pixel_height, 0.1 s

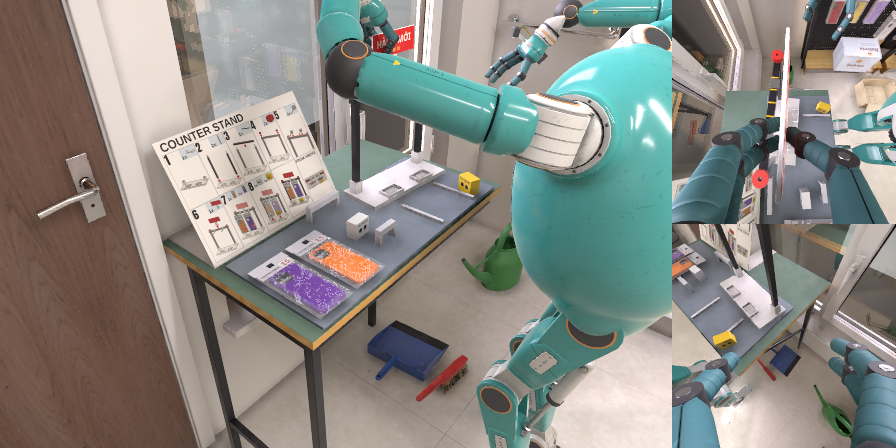R 441 470 1396, -66 75 -4, -6 0 100, 100, tips 0 -59 146, 12 58 147, -12 58 147. L 104 320 1208, 38 83 41, 71 2 -70, 0, tips 0 9 145, 12 -8 146, -12 -7 146. Base. Camera 713, -2 55 83, 100 3 0

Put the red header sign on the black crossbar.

R498081244500500500501t500501500i500500500m500500500 L384048384503503500500t500487494i500510495m500511495 B500500500
